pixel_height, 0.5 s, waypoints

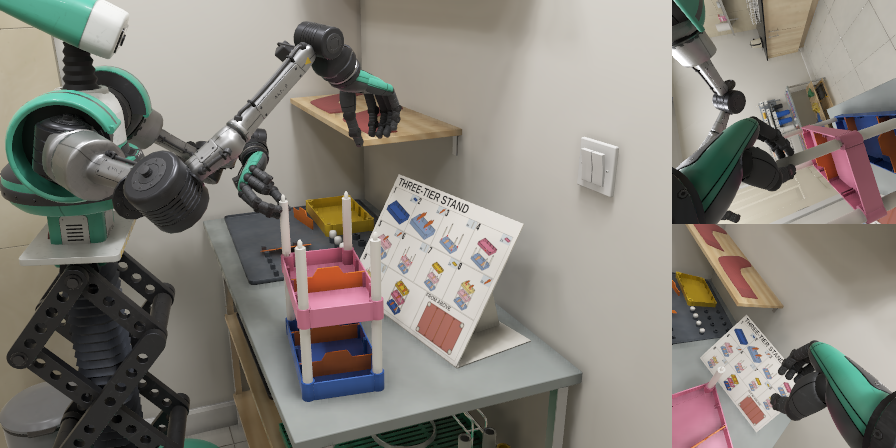R 46 251 1149, 10 99 12, 64 -16 75, 29, tips 15 25 124, 21 69 125, 4 69 125, -12 70 122, -28 72 109. L -128 412 1227, 72 48 -50, 57 1 82, 12, tips 16 -33 125, 24 -58 126, 7 -61 125, -10 -42 57, -22 -41 52. Base. Camera 694, -1 34 94, 100 4 0

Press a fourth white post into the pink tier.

R366133443500500500501t500500500i500500500m500500500r500500500l500500500 L279210275500499499488t501492498i499503499m500503498r501501500l501501501 B500500500
